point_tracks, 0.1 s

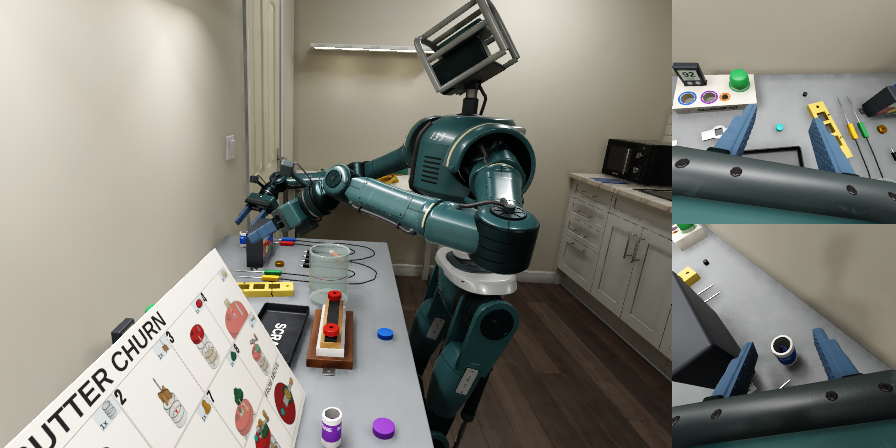R -309 -4 1448, -47 73 -50, -84 -18 52, 65. L -149 18 869, -79 44 44, 36 -25 90, 61. Base. Camera 499, 4 -96 -28
0: (264.6, 197.6, 1.508)
1: (254.5, 224.1, 1.426)
2: (236.7, 219.7, 1.470)
10: (306.8, 205.2, 0.817)
11: (272.6, 226.5, 0.905)
12: (252.5, 237.0, 0.833)
base: (0.000, 0.000, 0.000)

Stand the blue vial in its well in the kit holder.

0: (264.5, 198.7, 1.509)
1: (254.3, 225.3, 1.427)
2: (236.5, 220.7, 1.471)
10: (309.0, 206.4, 0.816)
11: (275.6, 227.3, 0.907)
12: (254.9, 237.8, 0.835)
